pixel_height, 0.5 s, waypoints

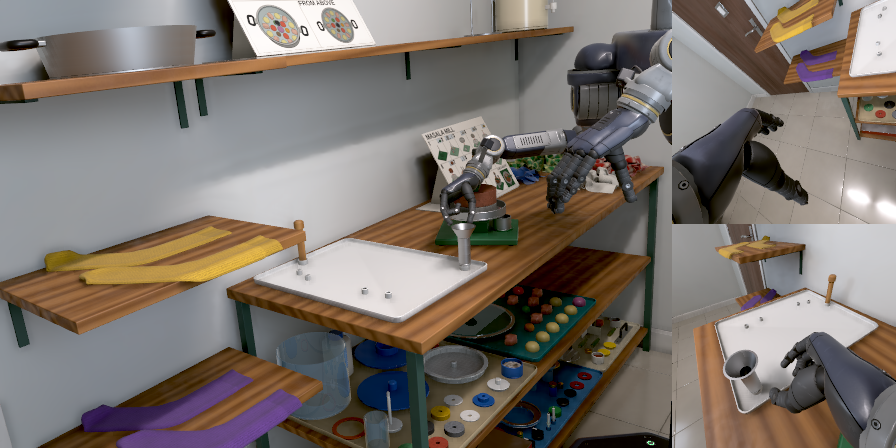R 277 455 1543, -2 76 -65, -100 0 3, 21, tips 15 22 124, 15 71 125, 6 43 74, -10 40 66, -21 39 59. L 370 259 926, 0 100 0, 100 0 2, 96, tips 15 12 123, 21 -106 124, 4 -106 125, -13 -107 122, -28 -104 102. Base. Camera 567, -3 27 96, 100 9 0

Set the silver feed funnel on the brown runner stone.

R460234079490501500504t500497500i500503500m500500501r500500501l500501500 L591198308 B500500500
